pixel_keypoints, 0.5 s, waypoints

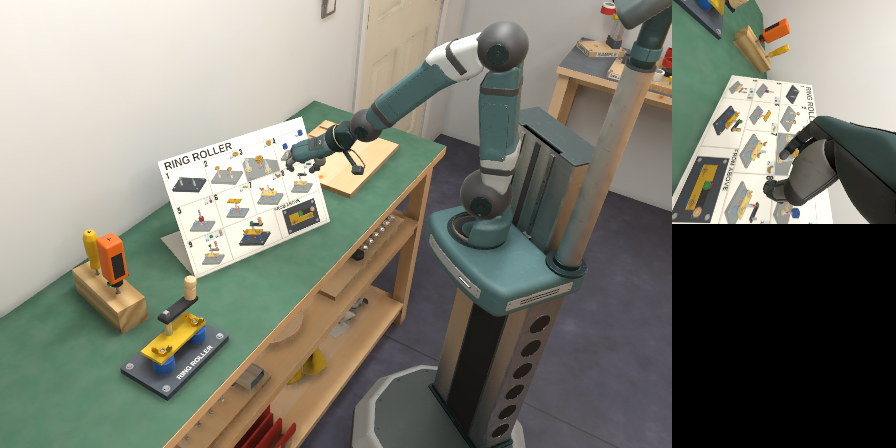R -85 -139 1646, -22 37 90, -98 -5 -21, 21, tips 15 21 124, 15 72 125, 7 44 74. Base. Camera 1133, 7 -78 -62

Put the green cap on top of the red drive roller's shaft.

R507357583514386579497380585t500499500i500500500m500500500 B500500500
